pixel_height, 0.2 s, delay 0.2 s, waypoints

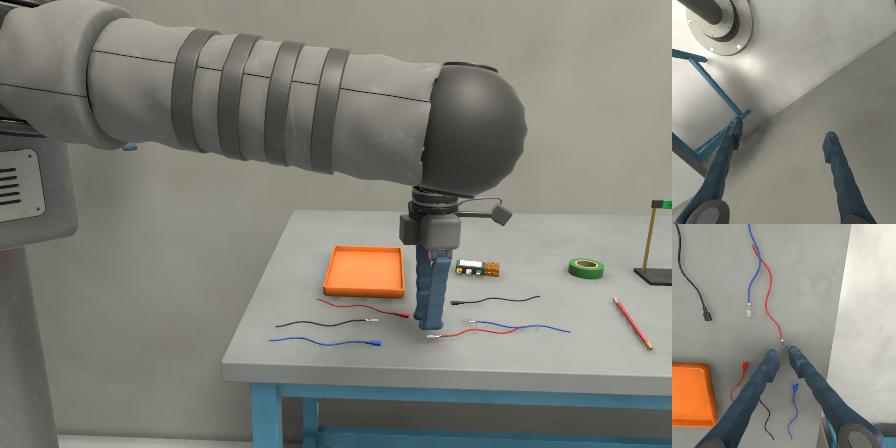R 135 370 756, 0 100 0, 13 0 -99, 15. L -534 216 1396, 0 100 0, -66 0 75, 124. Camera 406, 0 29 96, 100 0 0

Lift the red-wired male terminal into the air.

R427319029501499500500 L117141191
